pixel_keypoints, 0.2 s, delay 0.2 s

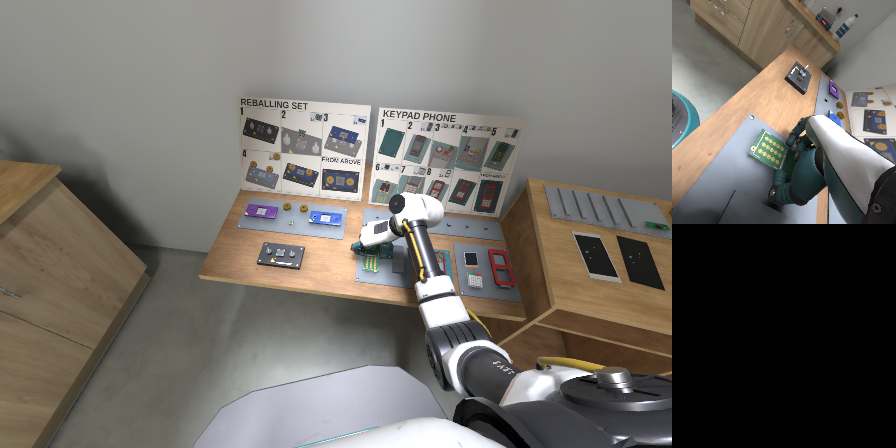R 103 94 819, 1 63 78, -99 -10 9, 24, tips 17 19 107, 16 73 108, 6 43 67, -10 41 59, -21 41 54. Base. Camera 701, 0 -63 -78

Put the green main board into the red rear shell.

R544503474545543478534541476t500503499i501496498m500500499r499501499l500500499 B500500500
